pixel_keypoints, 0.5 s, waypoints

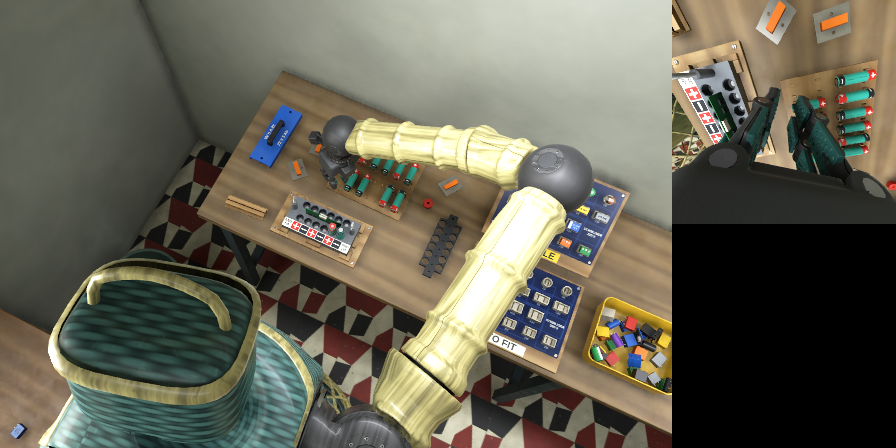R -1 -123 1500, -6 29 95, 82 -53 22, 22. Base. Camera 2269, 1 -35 -94

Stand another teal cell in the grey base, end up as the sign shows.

R512392524500397528516395523 B500500500
